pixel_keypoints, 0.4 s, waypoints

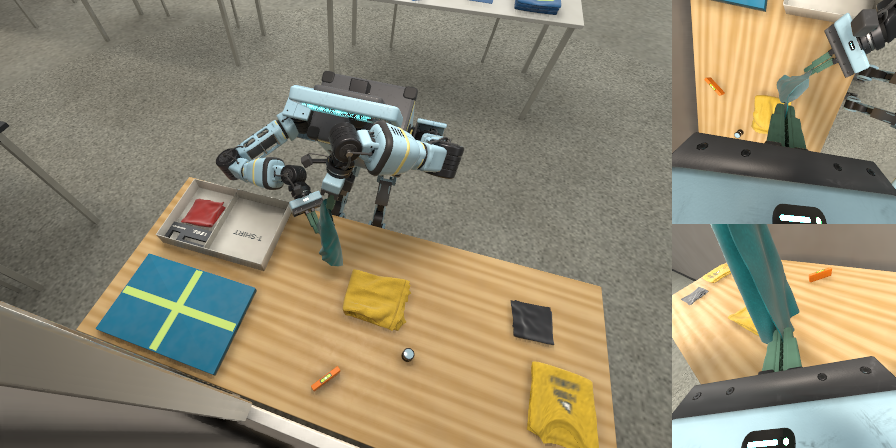R -62 19 1134, 41 91 -11, -90 38 -22, 2. L -14 -57 935, -17 65 74, 32 -68 66, 2. Base. Camera 1136, -2 -54 -84

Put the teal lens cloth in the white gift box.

R466458496482504498478507500 L502420503495466499494470505 B500500500
